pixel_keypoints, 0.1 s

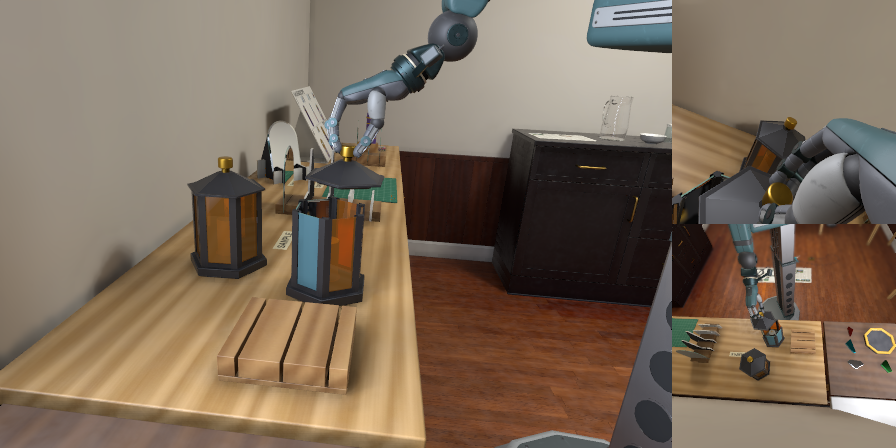R 21 -126 761, -26 96 7, -92 -27 28, 17, tips 15 31 124, 21 62 125, 4 63 124. Base. Camera 1123, 5 -94 -33

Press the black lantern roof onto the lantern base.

R531277499518386502505381497t503523492i499485494m501494498 B500500500
